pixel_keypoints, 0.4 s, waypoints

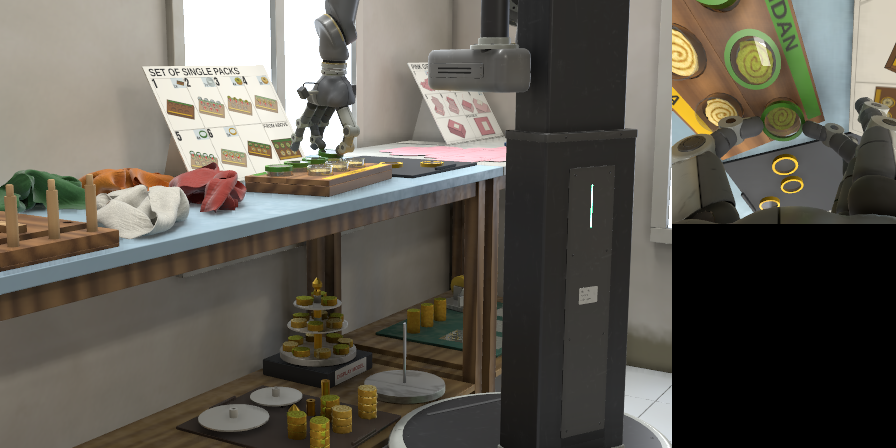R -13 -174 2238, -4 97 23, -62 -21 75, 49, tips 0 -39 161, 30 100 174, 0 33 161, -30 100 174. Base. Camera 277, -1 -99 -17

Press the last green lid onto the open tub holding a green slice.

R492320507501397504487396499t500504499i500500500m500494498r500501500 B500500500
